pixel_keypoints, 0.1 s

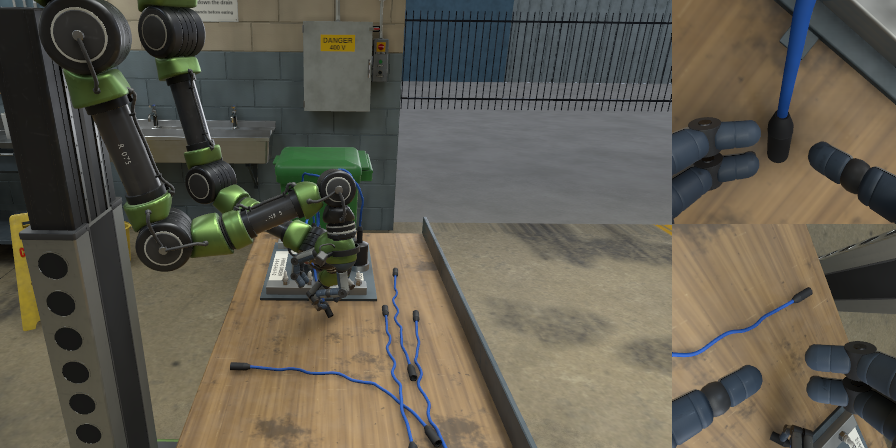R -57 143 1077, -51 78 36, -80 -58 14, 26, tips 0 -22 130, 12 21 130, -12 21 131. L -20 222 1393, -16 81 56, 83 -20 52, 29, tips 0 24 129, 12 -23 130, -12 -23 131. Base. Camera 750, 1 -93 -36

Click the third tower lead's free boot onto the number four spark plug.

R501534500480607500465591499t500501499i500500500m500500500 L497576508499620509482628506t500500500i500500500m500500500 B500500500
